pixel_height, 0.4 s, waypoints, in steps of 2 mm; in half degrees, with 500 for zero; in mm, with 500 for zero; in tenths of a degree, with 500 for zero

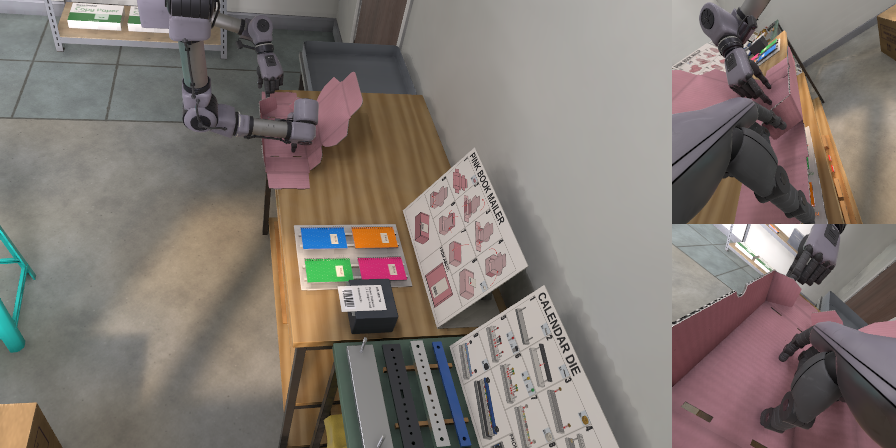R 25 1222 1474, 0 100 -1, -15 1 99, 45, tips 15 5 124, 24 87 126, 5 43 74, -11 40 66, -27 38 60. L -82 1202 1687, 3 100 -8, -42 8 91, 71, tips 15 13 123, 26 -103 125, 5 -43 74, -11 -40 66, -27 -38 60. Base. Camera 2039, 10 73 67, 99 -14 0

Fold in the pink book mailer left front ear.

R290142403496500500502t500500500i500504500m500499500r500500499l500499500 L267102418502511501501t500500500i500497499m500500499r500500500l500500500 B500500500
